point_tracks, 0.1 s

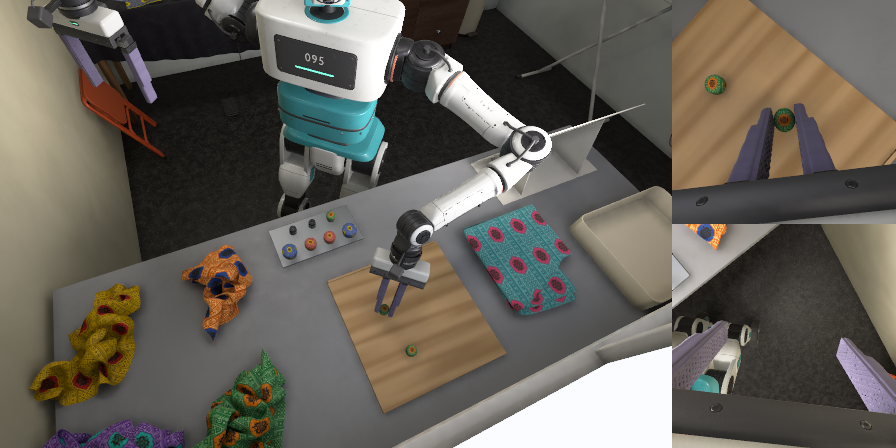R -466 -298 779, -5 52 85, -94 -31 14, 128. L 124 215 911, -17 80 57, -95 -29 13, 24. Base. Camera 954, 5 -52 -85
0: (92.1, 32.4, 0.677)
1: (151.0, 94.9, 0.769)
2: (92.8, 77.5, 0.789)
10: (396.3, 273.4, 0.842)
11: (375.4, 304.6, 0.913)
12: (392.3, 310.2, 0.908)
base: (0.000, 0.000, 0.000)

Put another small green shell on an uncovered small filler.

0: (92.1, 32.4, 0.677)
1: (150.9, 94.9, 0.769)
2: (92.8, 77.5, 0.790)
10: (385.4, 258.6, 0.861)
11: (365.9, 290.3, 0.932)
12: (381.8, 295.6, 0.927)
